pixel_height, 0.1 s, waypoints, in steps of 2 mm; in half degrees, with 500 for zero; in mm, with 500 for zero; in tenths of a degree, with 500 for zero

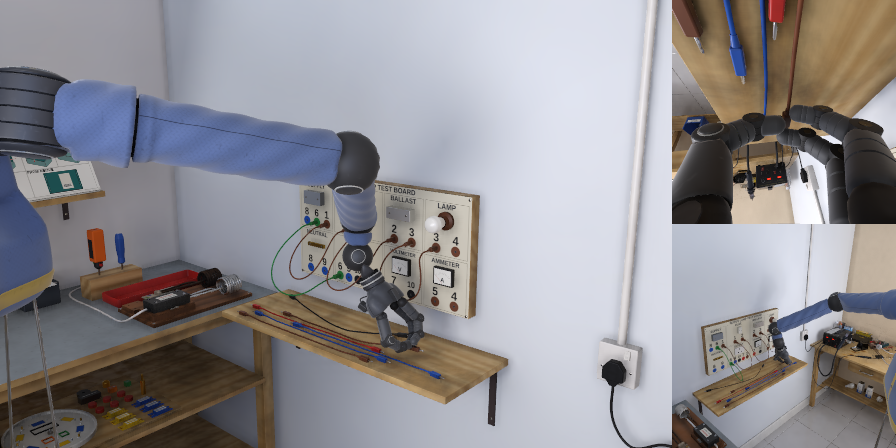R 180 714 1623, 50 84 -21, 63 -19 75, 0, tips 0 -10 159, 15 16 162, -15 2 158. Base. Camera 1577, 0 24 97, 100 1 0

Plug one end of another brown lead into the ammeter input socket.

R410344434506494500500t500505497i500491496m500498499 B500500499
